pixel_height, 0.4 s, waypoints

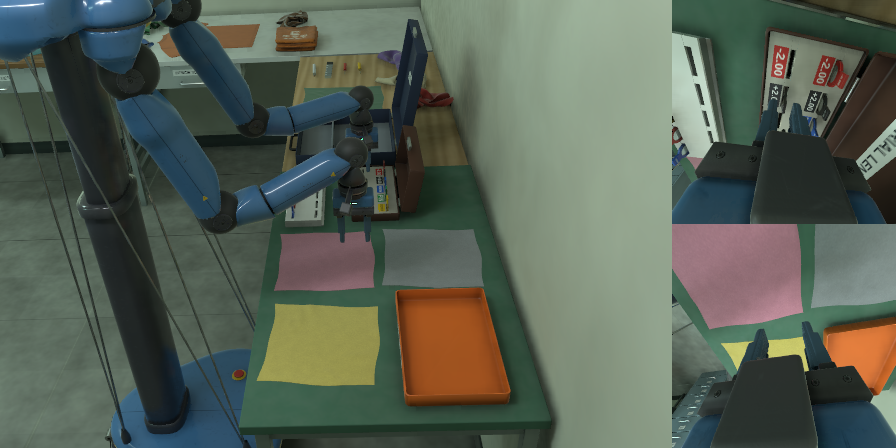R 2 929 1321, 0 100 0, 100 0 -1, 50. L 35 998 1781, 0 100 1, 100 0 -1, 20. Base. Camera 1070, -3 56 83, 100 5 0

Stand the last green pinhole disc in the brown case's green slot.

L348159101500500500500 B500500500
